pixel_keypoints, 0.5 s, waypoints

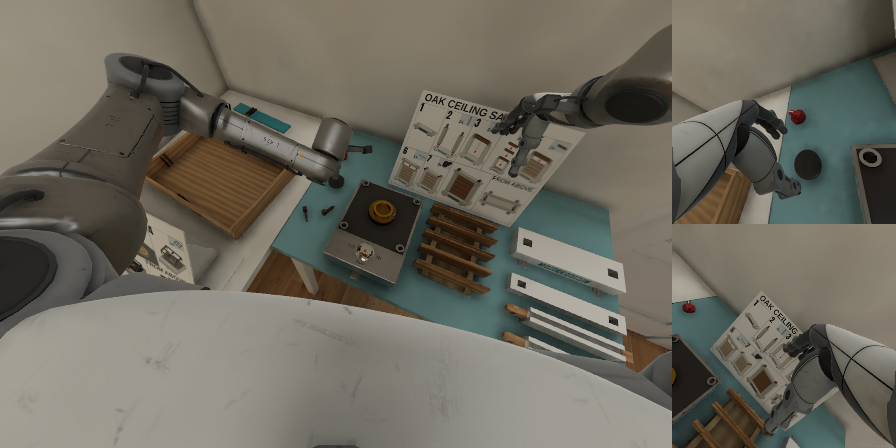R 359 -160 478, 0 47 89, 17 -87 46, 104, tips 9 -10 133, 25 112 135, 7 113 135, -11 113 131. L 0 -192 742, 0 47 88, 9 88 -47, 75, tips 11 -5 134, 25 -97 135, 7 -97 135, -11 -44 71. Base. Head 10 62. Camera 664, 0 -47 -88

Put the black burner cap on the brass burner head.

R716303500673419500663356500 L500397608501451593499416593t500500500i500500500m500500500r500500500 B500500500 E501500
